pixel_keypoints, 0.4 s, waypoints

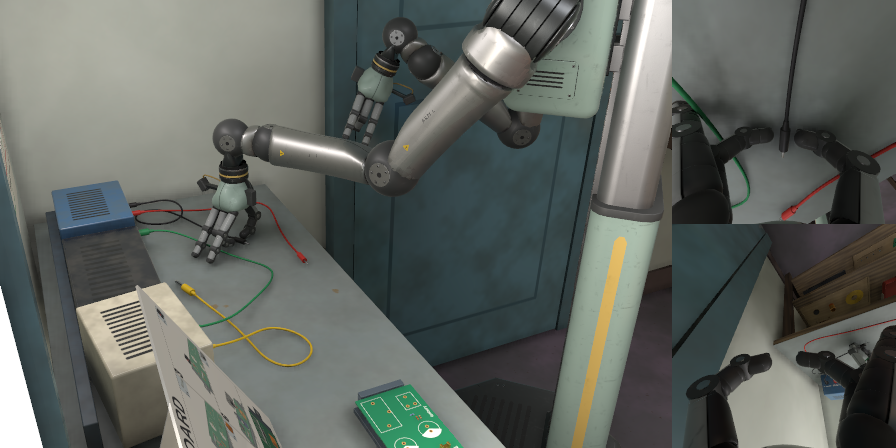R 44 -228 1581, -41 78 48, -5 50 -86, 24, tips 0 -22 129, 23 103 129, 0 20 131, -23 102 129. L -211 39 1448, -2 90 43, 58 -34 74, 21, tips 0 20 128, 23 -99 132, 0 -18 130, -23 -103 129. Base. Camera 691, 0 -89 -45

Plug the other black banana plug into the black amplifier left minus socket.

R540286500518349498518358502t500500500i500500500m500501500r500500500 L398449501406522499395530503t500496501i500496496m500505500r500500500 B500500500
